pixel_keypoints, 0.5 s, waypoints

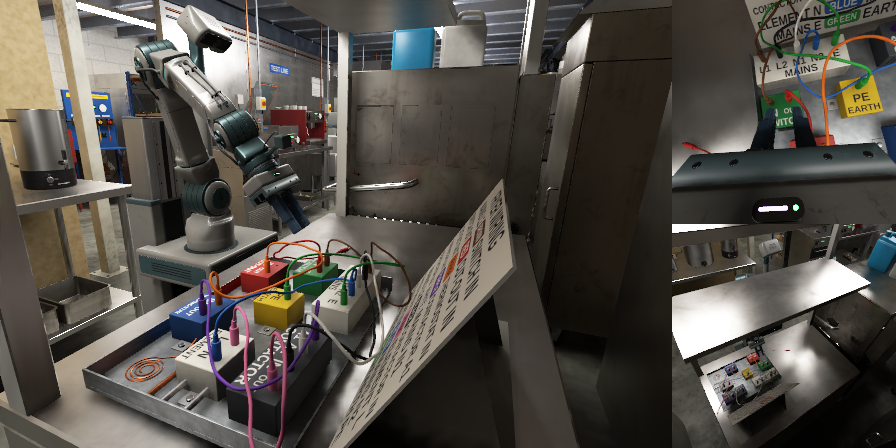R -74 1 730, 55 83 3, -46 34 -82, 21. Base. Camera 356, 1 -96 -28

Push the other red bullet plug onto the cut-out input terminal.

R430394504472458523459473538 B500500500
